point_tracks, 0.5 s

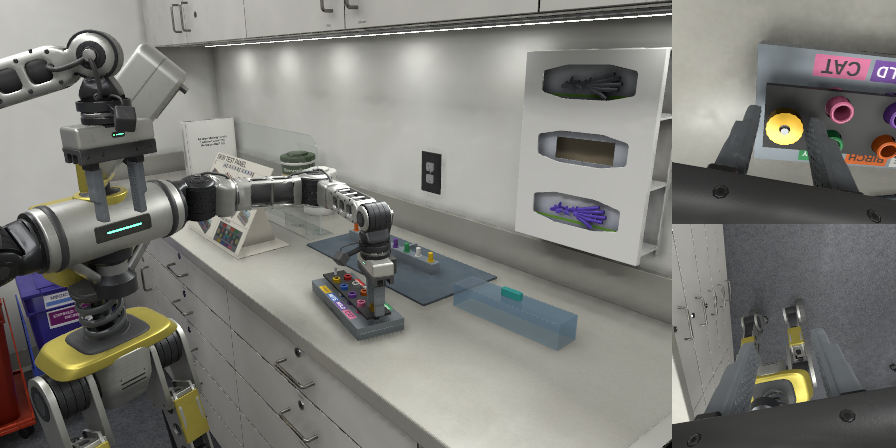R -306 -23 770, 4 95 31, -63 26 -73, 47. L 88 182 1204, 4 95 31, -26 -29 92, 40. Base. Camera 610, -4 -95 -31
0: (106.3, 122.2, 0.733)
1: (141.3, 201.6, 0.795)
2: (98.2, 212.8, 0.746)
10: (373.8, 254.5, 1.166)
11: (370.3, 299.1, 1.231)
12: (379.1, 310.6, 1.176)
base: (0.000, 0.000, 0.000)

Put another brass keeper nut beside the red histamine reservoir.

10: (373.9, 228.2, 1.168)
11: (368.5, 274.7, 1.230)
12: (379.7, 284.5, 1.177)
